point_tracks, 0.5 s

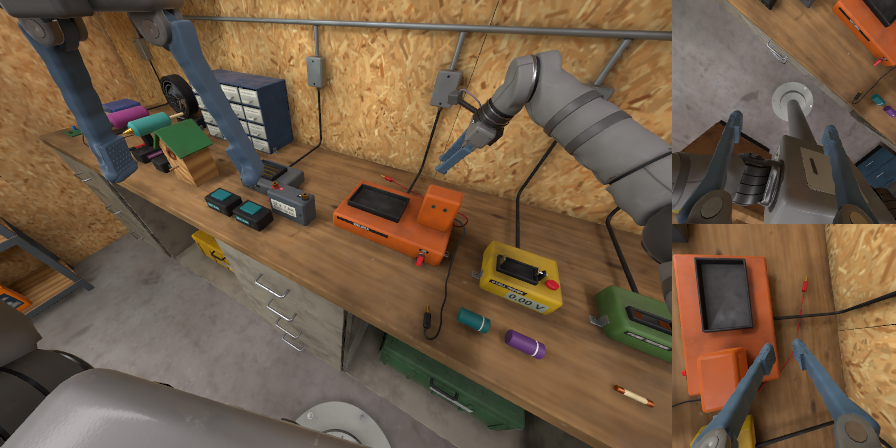R 313 -175 646, -20 37 91, 45 -78 42, 28. L -155 -57 230, 0 71 70, 100 3 -3, 124. Camera 530, 0 -71 -70
0: (475.4, 131.3, 0.537)
1: (441.4, 168.0, 0.636)
2: (445.6, 156.8, 0.656)
10: (96.8, 3.6, 0.146)
11: (253.6, 168.6, 0.228)
12: (116.1, 165.6, 0.232)

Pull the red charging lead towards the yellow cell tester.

0: (459.1, 166.6, 0.670)
1: (427.5, 184.3, 0.776)
2: (437.9, 180.4, 0.791)
10: (97.0, 3.6, 0.146)
11: (253.6, 168.6, 0.228)
12: (116.2, 165.7, 0.232)
